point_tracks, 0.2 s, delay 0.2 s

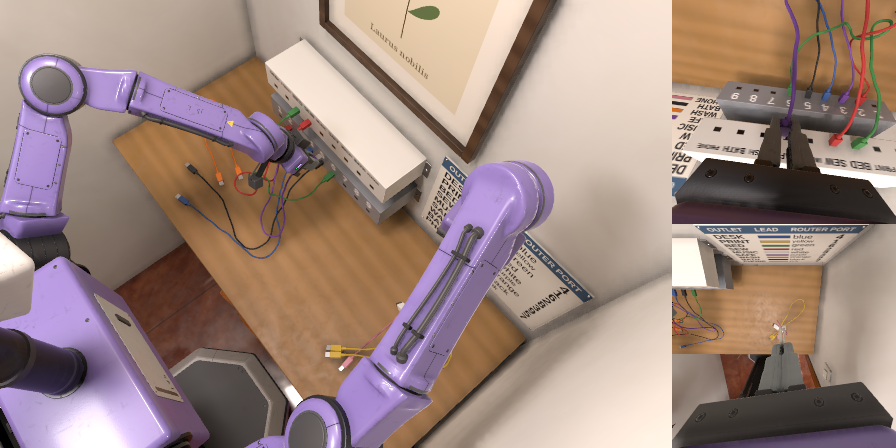R 187 51 719, 1 38 93, 76 59 -25, 4. L -61 -143 1103, 40 9 91, -58 -75 32, 14. Base. Camera 1220, 1 -40 -91
0: (483.7, 227.4, 0.608)
1: (455.3, 252.6, 0.722)
2: (468.6, 262.4, 0.716)
10: (281.6, 147.5, 0.993)
11: (303.9, 154.3, 1.108)
12: (312.3, 165.0, 1.098)
base: (0.000, 0.000, 0.000)

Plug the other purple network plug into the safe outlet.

0: (483.9, 227.4, 0.608)
1: (456.5, 253.3, 0.721)
2: (467.7, 261.6, 0.716)
10: (293.1, 142.8, 1.023)
11: (313.9, 150.8, 1.137)
12: (319.3, 156.6, 1.131)
